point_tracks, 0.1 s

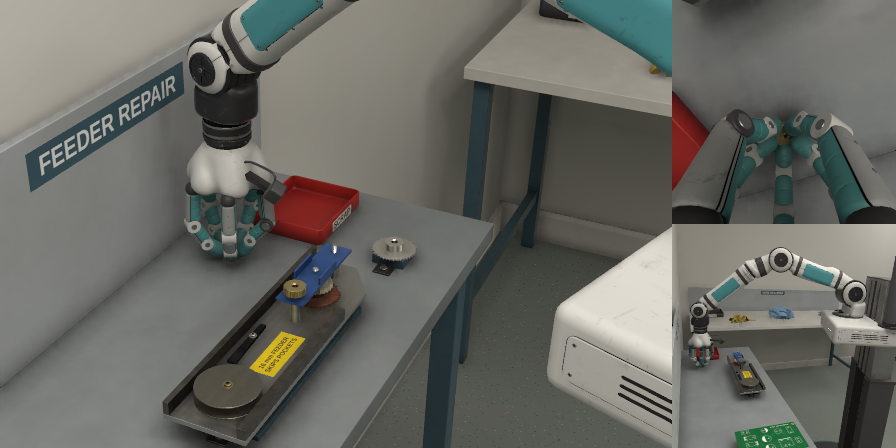R -136 26 1357, -2 87 50, -97 -14 20, 16, tips 0 -17 146, 15 -5 146, 9 12 145, -9 12 147, -14 -5 145. Base. Camera 725, 2 -87 -50
0: (227.0, 159.7, 1.297)
1: (242.7, 244.8, 1.354)
2: (216.6, 240.7, 1.361)
3: (0.000, -0.017, 0.146)
4: (0.015, -0.005, 0.146)
5: (0.009, 0.012, 0.145)
6: (-0.009, 0.012, 0.147)
7: (-0.014, -0.005, 0.145)
base: (0.000, 0.000, 0.000)

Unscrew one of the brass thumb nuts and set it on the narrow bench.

0: (227.6, 165.7, 1.301)
1: (238.0, 249.4, 1.359)
2: (222.9, 247.1, 1.363)
3: (0.000, -0.008, 0.142)
4: (0.004, -0.001, 0.140)
5: (0.003, 0.005, 0.141)
6: (-0.001, 0.002, 0.140)
7: (-0.005, -0.002, 0.140)
